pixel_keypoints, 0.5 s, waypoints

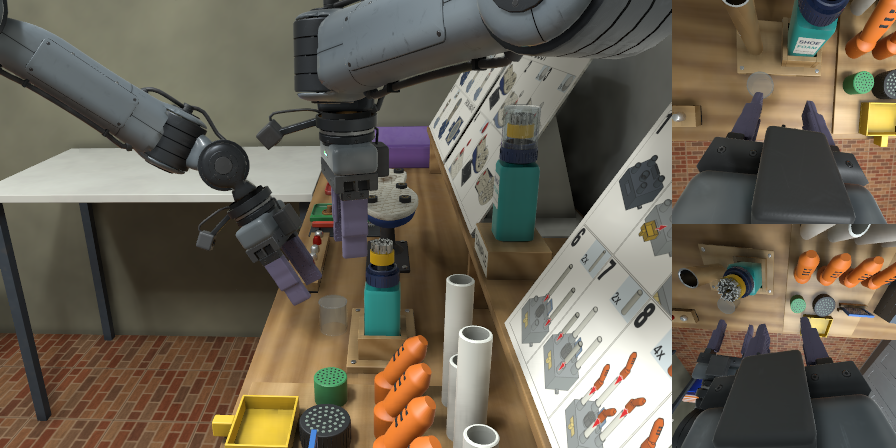R 17 18 718, 3 94 35, 18 34 -92, 46. L -46 89 871, 53 83 18, -22 34 -91, 58. Base. Camera 477, -3 -94 -34

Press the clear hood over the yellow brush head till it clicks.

R480383415479525422488556415 L470471533479597547496565541 B500500500
